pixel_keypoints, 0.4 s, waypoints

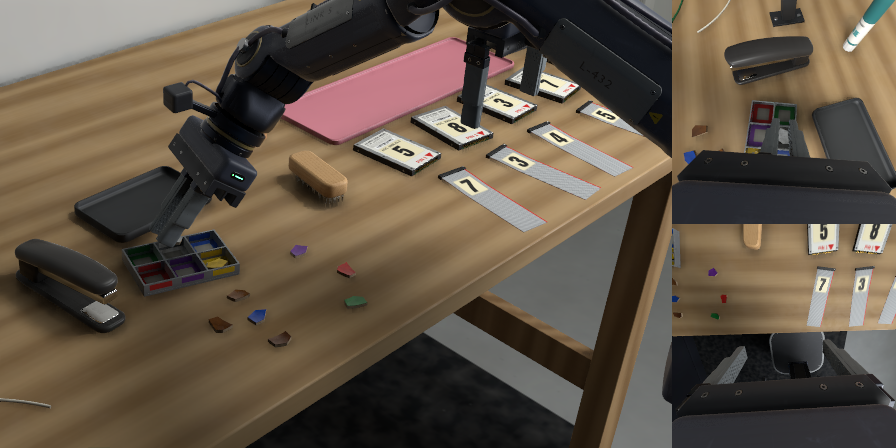R 185 -139 1210, -7 84 54, 65 -37 66, 110. L -191 7 1220, -56 80 20, -47 -51 72, 13. Camera 720, 7 -84 -54

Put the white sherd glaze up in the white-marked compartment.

R681160500631339500694288500 L387387504326506502334525505
